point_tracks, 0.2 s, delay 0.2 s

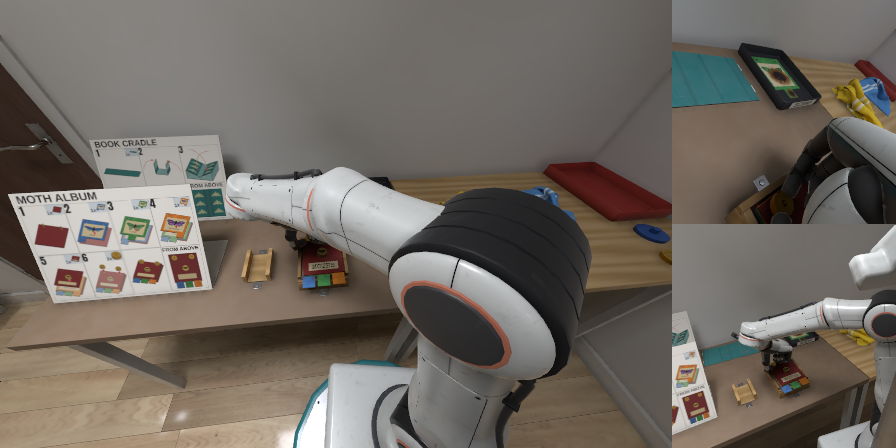R -81 58 703, -2 70 72, 82 -40 41, 7, tips 24 46 154, 25 87 156, 9 62 94, -14 58 84, -30 58 76. Base. Camera 594, 0 -71 -70
0: (306.1, 213.5, 0.617)
1: (305.3, 243.2, 0.697)
2: (312.8, 239.5, 0.709)
3: (0.024, 0.046, 0.154)
4: (0.025, 0.087, 0.156)
5: (0.009, 0.062, 0.094)
6: (-0.014, 0.058, 0.084)
7: (-0.030, 0.058, 0.076)
base: (0.000, 0.000, 0.000)

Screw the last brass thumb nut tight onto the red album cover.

0: (304.5, 213.7, 0.619)
1: (305.0, 241.2, 0.706)
2: (311.0, 242.5, 0.702)
3: (0.025, 0.049, 0.153)
4: (0.025, 0.085, 0.156)
5: (0.009, 0.064, 0.089)
6: (-0.015, 0.061, 0.079)
7: (-0.030, 0.059, 0.073)
